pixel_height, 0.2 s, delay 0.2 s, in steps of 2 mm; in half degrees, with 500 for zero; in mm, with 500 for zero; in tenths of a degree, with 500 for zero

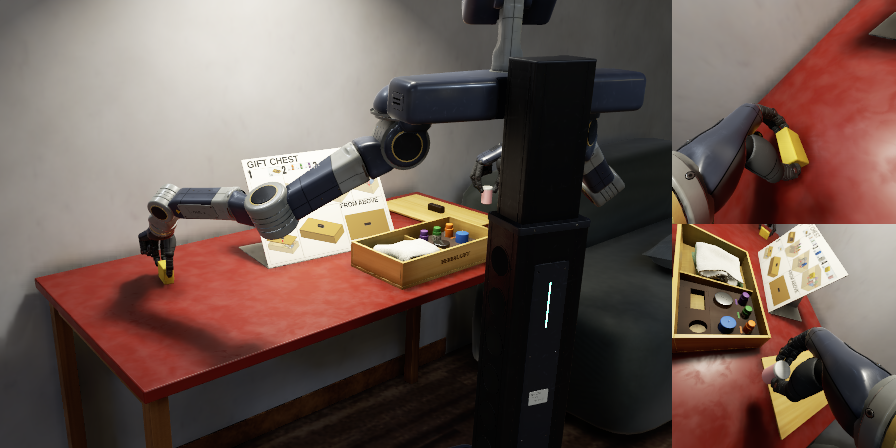R 448 541 1987, -6 100 0, -100 -6 2, 24, tips 16 25 124, 23 64 126, 7 64 126, -10 42 56, -22 42 51. L -427 651 1632, -3 100 5, 48 6 -88, 56, tips 15 -10 125, 23 -81 125, 6 -81 125, -10 -40 63, -21 -39 57. Base. Camera 1452, 0 31 95, 100 0 0

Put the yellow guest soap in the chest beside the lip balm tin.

R486187455500500500485t500513497i499494498m500494498r500499500l501499500 L163254415500500500485t500489499i500507500m500506499r500499495l501499497 B500500500
